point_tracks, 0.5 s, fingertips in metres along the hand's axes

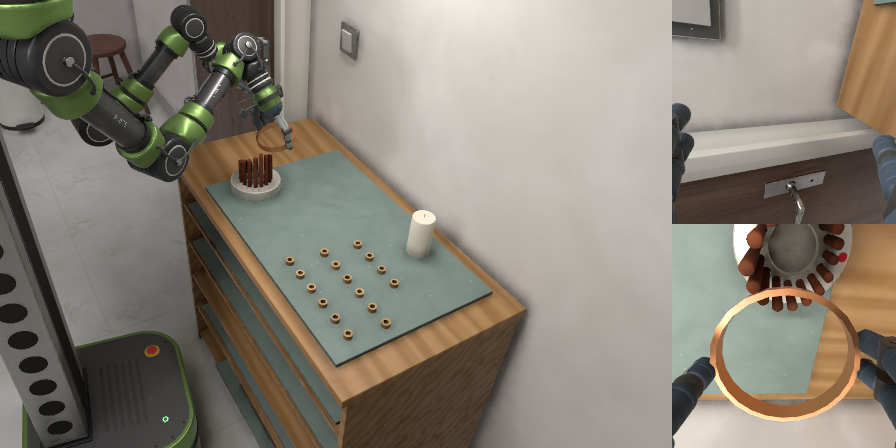R -161 -238 1529, 10 64 76, -65 -54 53, 99, tips 0 -58 145, 12 58 146, -12 58 146. L -233 -449 1639, 74 0 67, -37 84 40, 126, tips 0 75 145, 12 -74 147, -12 -74 147. Base. Camera 1825, 6 -77 -63
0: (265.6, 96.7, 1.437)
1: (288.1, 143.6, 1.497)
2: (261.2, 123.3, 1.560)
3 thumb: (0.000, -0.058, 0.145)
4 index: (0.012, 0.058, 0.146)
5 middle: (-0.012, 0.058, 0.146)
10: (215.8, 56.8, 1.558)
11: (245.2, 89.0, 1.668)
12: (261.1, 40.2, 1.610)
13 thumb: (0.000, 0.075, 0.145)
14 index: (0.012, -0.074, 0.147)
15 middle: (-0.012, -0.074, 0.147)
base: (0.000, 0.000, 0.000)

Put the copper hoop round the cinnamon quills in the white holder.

0: (267.1, 92.3, 1.446)
1: (284.0, 140.1, 1.503)
2: (253.4, 127.1, 1.545)
3 thumb: (0.000, -0.046, 0.146)
4 index: (0.012, 0.047, 0.147)
5 middle: (-0.012, 0.048, 0.147)
10: (215.9, 56.8, 1.558)
11: (245.2, 89.0, 1.668)
12: (261.2, 40.2, 1.610)
